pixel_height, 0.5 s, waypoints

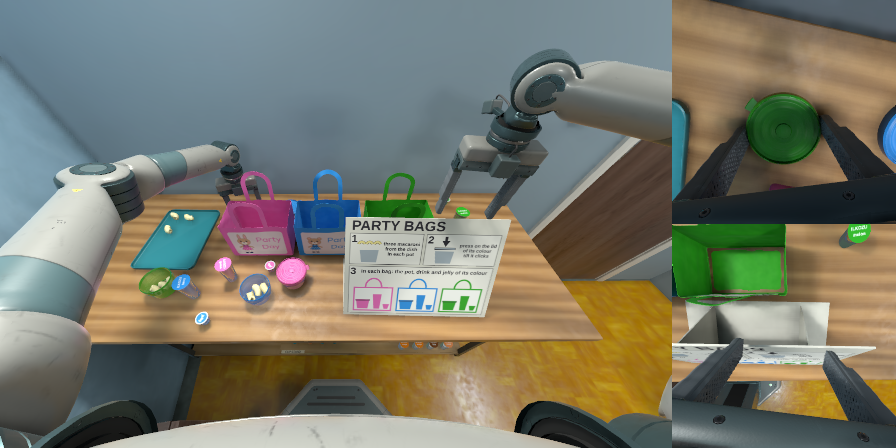R 297 369 366, 0 100 0, 99 0 -15, 101. L -350 643 627, -1 100 0, 94 1 35, 90. Base. Head 0 49. Camera 658, 0 75 66, 100 0 0

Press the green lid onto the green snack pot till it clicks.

R464209290 L245204051500500500492 B500500500
